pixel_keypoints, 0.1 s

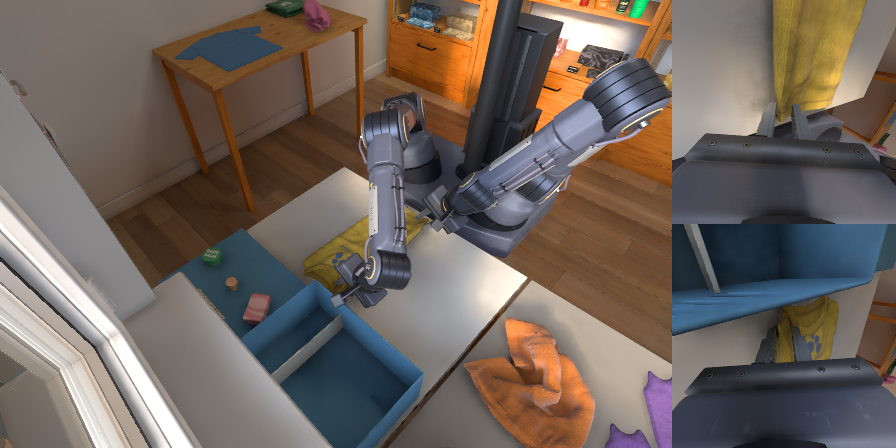R 21 148 948, -34 28 90, -60 -80 2, 22. L 238 -8 1078, -35 28 89, -60 -80 2, 22. Base. Camera 814, -6 -69 -72

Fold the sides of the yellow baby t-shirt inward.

R530578495514602495504581496 L613471496583485497592503496 B500500500
